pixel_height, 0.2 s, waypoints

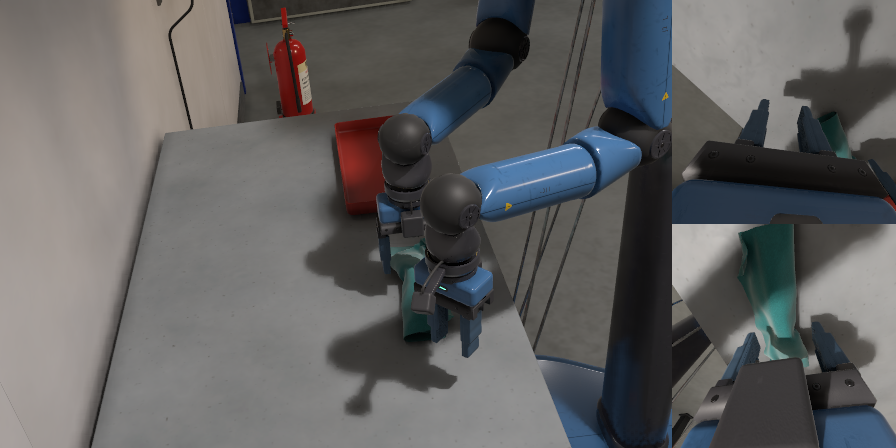R 40 782 1009, 0 100 0, -100 0 -6, 74. L 83 764 804, 0 100 0, -75 0 67, 40. Base. Camera 847, -6 57 82, 99 11 0

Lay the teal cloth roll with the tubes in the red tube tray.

R413268047500500500496 B500500500
